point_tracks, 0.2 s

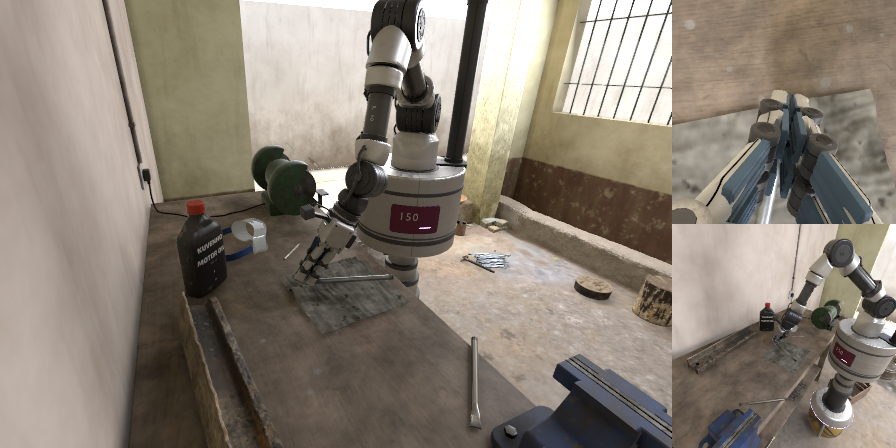R -66 115 805, -51 81 29, -12 -40 91, 2. Camera 1392, 2 -91 -41
0: (332.7, 231.3, 0.770)
1: (306.4, 275.6, 0.795)
2: (306.0, 270.5, 0.815)

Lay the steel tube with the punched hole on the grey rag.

0: (332.5, 233.6, 0.772)
1: (306.4, 277.5, 0.798)
2: (306.0, 272.8, 0.816)
